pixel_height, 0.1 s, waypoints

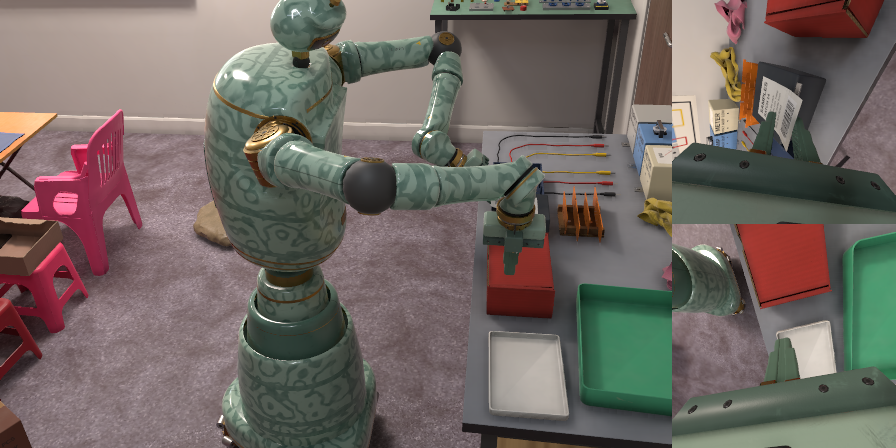R 286 865 1181, 1 99 12, 98 1 -19, 0. L 334 933 1572, 75 64 -14, -63 77 13, 24. Base. Camera 1030, -3 53 85, 100 6 0

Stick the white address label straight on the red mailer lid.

R509267166500500500501 L495194100499499501500 B500500500
